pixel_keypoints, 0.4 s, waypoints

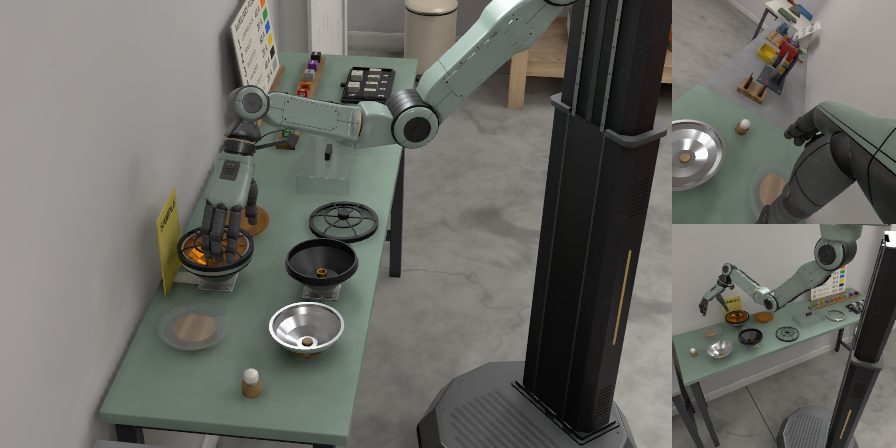R -191 25 2094, 1 83 55, -31 53 -79, 115, tips 19 -13 148, 27 125 149, 5 126 150, -16 126 145. Base. Camera 1404, -1 -84 -55

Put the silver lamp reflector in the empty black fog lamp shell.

R407453486421505487398560485 B500500476
